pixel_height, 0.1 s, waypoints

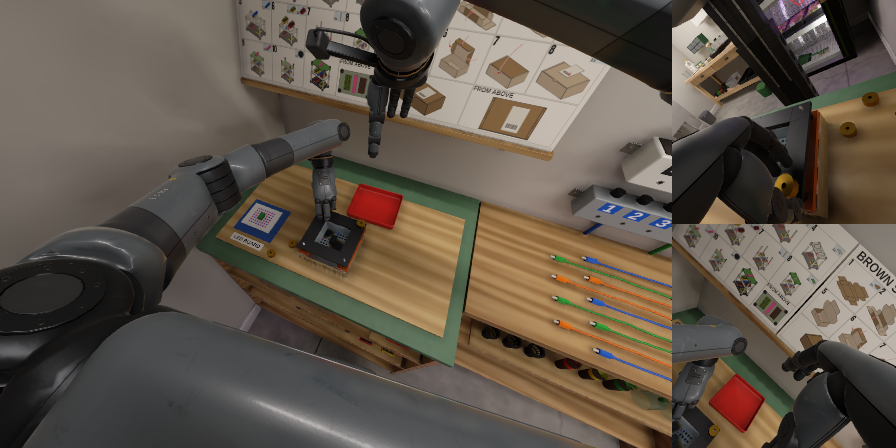R 77 259 378, 0 100 0, 27 0 96, 96, tips 17 -13 122, 29 106 123, 6 107 125, -18 107 121. L -46 610 469, 0 100 0, -16 0 99, 35, tips 17 -21 124, 26 -73 125, 6 -73 125, -13 -40 66. Base. Head 16 56. Camera 713, 0 83 56, 100 0 0

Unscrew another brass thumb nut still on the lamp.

R378127454 L321208103500499500499t500501500i500500500m500501500r500500500 B500500501 E504499
